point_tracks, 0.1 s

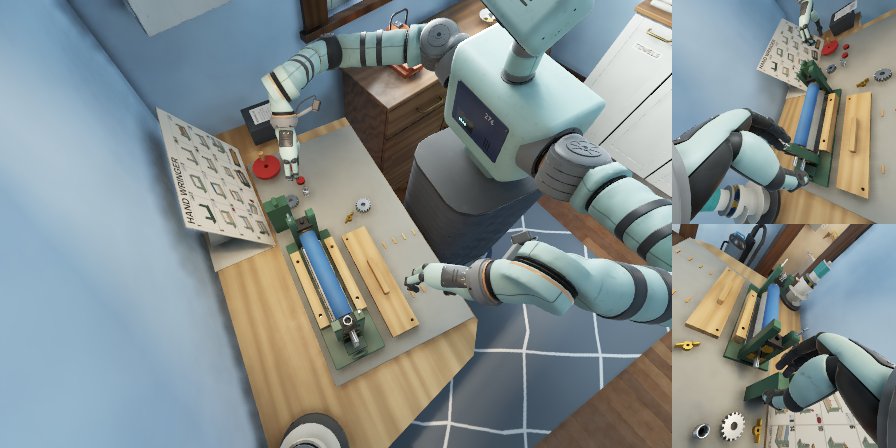R -106 -144 827, 6 47 88, -3 89 -46, 29, tips 13 19 105, 18 60 105, 3 60 106. L 171 113 561, 5 45 89, 96 22 -17, 41, tips 13 -12 105, 18 -66 106, 3 -65 105. Base. Camera 875, -6 -45 -89
0: (285.9, 135.8, 0.721)
1: (295.5, 160.9, 0.838)
2: (293.8, 175.8, 0.816)
3: (0.013, 0.019, 0.105)
4: (0.018, 0.060, 0.105)
5: (0.003, 0.060, 0.106)
10: (449.3, 263.5, 0.454)
11: (448.5, 290.6, 0.556)
12: (414.1, 282.1, 0.566)
13: (0.013, -0.012, 0.105)
14: (0.018, -0.066, 0.106)
15: (0.003, -0.065, 0.105)
base: (0.000, 0.000, 0.000)

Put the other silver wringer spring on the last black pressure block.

0: (289.9, 143.1, 0.769)
1: (298.7, 165.8, 0.887)
2: (296.9, 180.1, 0.864)
10: (449.3, 263.2, 0.454)
11: (448.7, 290.4, 0.555)
12: (414.0, 281.9, 0.566)
